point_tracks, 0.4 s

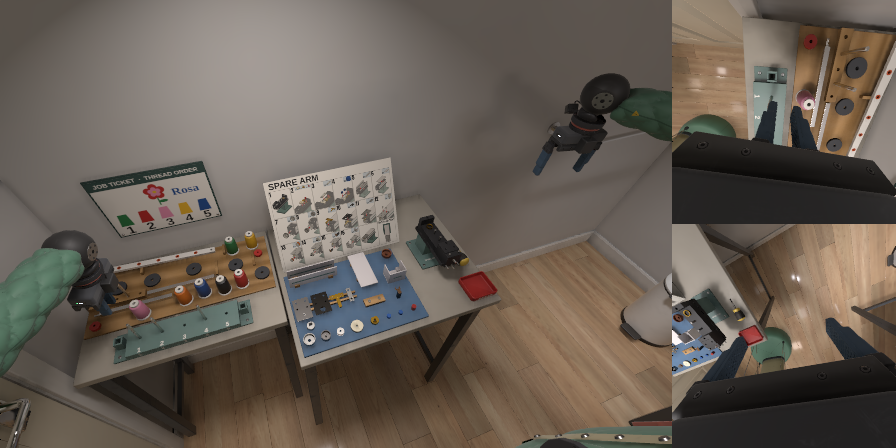R 615 -154 878, 0 69 73, 99 -10 9, 110. L -563 202 783, -14 70 70, -17 -71 68, 20. Base. Camera 1722, 0 -69 -73
0: (581.5, 128.2, 0.790)
1: (535.1, 169.3, 0.872)
2: (578.7, 165.5, 0.883)
10: (86.9, 276.4, 0.699)
11: (109.4, 297.5, 0.796)
12: (104.2, 312.0, 0.769)
base: (0.000, 0.000, 0.000)

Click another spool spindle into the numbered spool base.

0: (580.2, 128.1, 0.792)
1: (534.1, 169.2, 0.873)
2: (577.6, 165.4, 0.885)
10: (54.5, 250.7, 0.730)
11: (85.5, 273.5, 0.830)
12: (78.5, 286.7, 0.802)
base: (0.000, 0.000, 0.001)
